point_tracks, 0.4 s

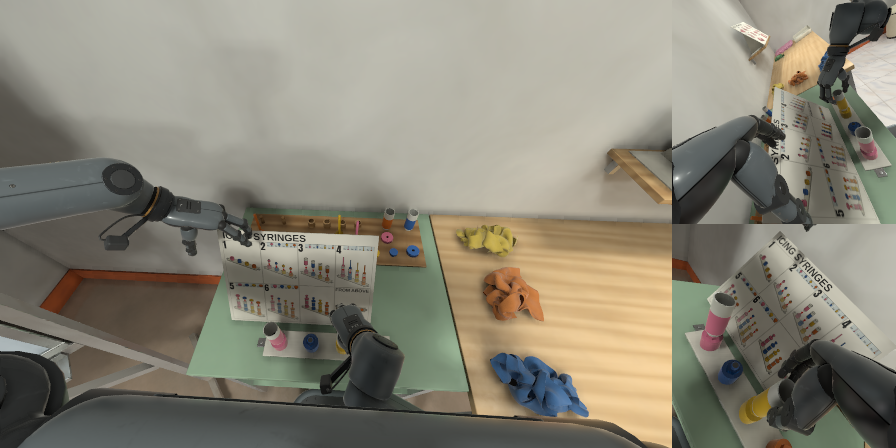R 17 268 610, 1 61 79, -34 -74 58, 43, tips 17 17 123, 26 76 125, 6 76 124, -13 41 61. L -260 46 560, 0 61 79, -96 23 -18, 96, tips 17 12 122, 29 -106 123, 6 -107 125, -13 -40 66. Base. Camera 785, 0 -62 -79
0: (342.6, 317.2, 0.515)
1: (346.9, 346.0, 0.591)
2: (337.6, 320.3, 0.628)
3: (0.017, 0.017, 0.123)
4: (0.026, 0.076, 0.125)
5: (0.006, 0.076, 0.124)
6: (-0.013, 0.041, 0.061)
10: (195.4, 208.2, 0.466)
11: (191.9, 250.1, 0.550)
12: (245.6, 237.3, 0.571)
13: (0.017, 0.012, 0.122)
14: (0.029, -0.106, 0.123)
15: (0.006, -0.107, 0.125)
16: (-0.013, -0.040, 0.066)
base: (0.000, 0.000, 0.000)

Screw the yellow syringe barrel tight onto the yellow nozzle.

0: (343.3, 317.7, 0.514)
1: (354.5, 338.3, 0.602)
2: (329.8, 328.2, 0.616)
3: (0.017, 0.016, 0.123)
4: (0.027, 0.077, 0.125)
5: (0.006, 0.077, 0.124)
6: (-0.013, 0.040, 0.066)
10: (195.9, 208.1, 0.466)
11: (192.1, 250.0, 0.550)
12: (245.8, 237.2, 0.571)
13: (0.017, 0.013, 0.122)
14: (0.029, -0.106, 0.124)
